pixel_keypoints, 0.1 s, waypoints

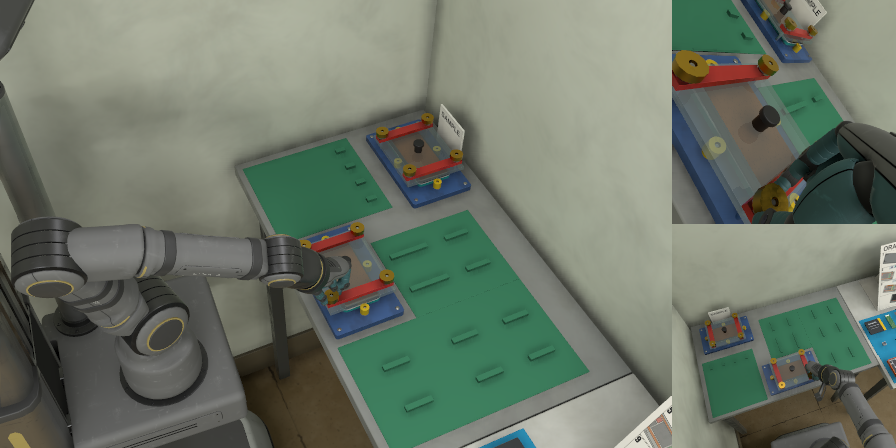R -7 119 1316, 1 67 74, 76 -49 43, 9, tips 13 24 104, 13 54 105, 6 37 53. Base. Camera 1923, 0 -66 -75

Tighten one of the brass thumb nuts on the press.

R494535500490608501499598498t503507498i501494498m500500500 B500500500
